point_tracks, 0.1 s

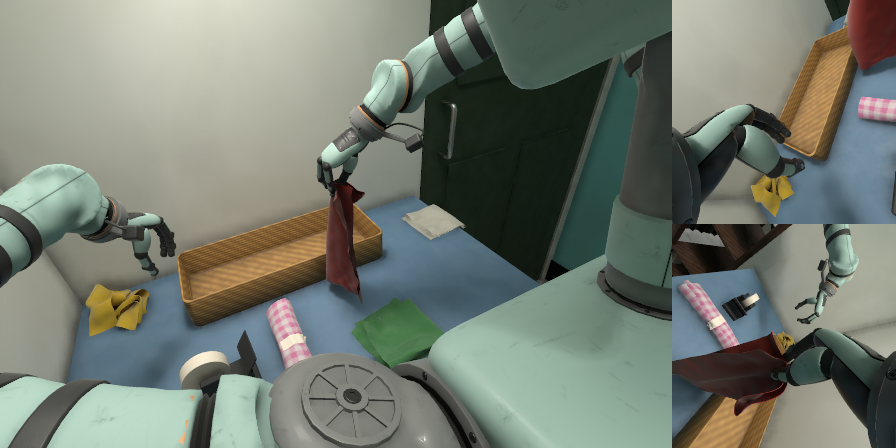R -3 -65 644, -9 65 76, -91 26 -33, 0, tips 14 35 105, 19 44 106, 3 38 105. L -298 61 600, 9 83 56, -9 56 -82, 35, tips 13 -16 104, 18 -63 106, 4 -63 105. Base. Camera 1370, -8 -83 -56
0: (340.4, 131.9, 0.553)
1: (338.5, 186.1, 0.647)
2: (328.6, 188.6, 0.641)
3: (0.014, 0.035, 0.105)
4: (0.019, 0.044, 0.106)
5: (0.003, 0.038, 0.105)
10: (131.0, 197.9, 0.533)
11: (151.6, 269.7, 0.577)
12: (167.5, 248.9, 0.622)
13: (0.013, -0.016, 0.104)
14: (0.018, -0.063, 0.106)
15: (0.004, -0.063, 0.105)
base: (0.000, 0.000, 0.000)

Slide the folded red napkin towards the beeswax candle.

0: (330.1, 135.8, 0.549)
1: (329.7, 189.8, 0.643)
2: (319.6, 192.3, 0.636)
3: (0.015, 0.058, 0.095)
4: (0.016, 0.028, 0.098)
5: (0.005, 0.030, 0.101)
10: (130.9, 198.0, 0.533)
11: (151.5, 269.9, 0.577)
12: (167.5, 249.0, 0.622)
13: (0.013, -0.015, 0.105)
14: (0.018, -0.063, 0.105)
